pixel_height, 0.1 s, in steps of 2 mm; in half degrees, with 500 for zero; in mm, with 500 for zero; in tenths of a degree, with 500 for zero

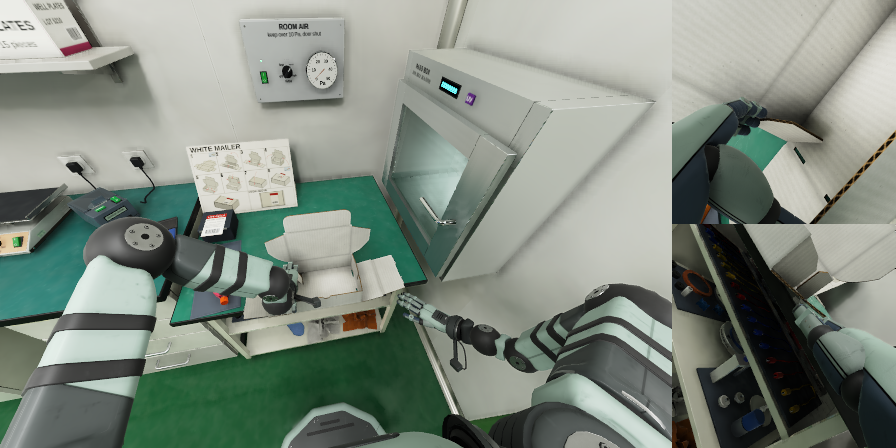R 255 733 284, -25 94 25, -67 -35 65, 25, tips 47 87 63, 22 121 81, 3 128 85, -15 121 82. L -129 643 347, -1 100 9, 10 9 -99, 81, tips 13 31 89, 17 -110 90, 3 -111 91, -10 -111 88. Base. Camera 1492, 0 71 70, 100 0 0

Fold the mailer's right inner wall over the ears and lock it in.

R413312375505499506499i500500500m500500500r500500500 L294289421496500500500t499499501i500501500m500509505r500500500 B500500500
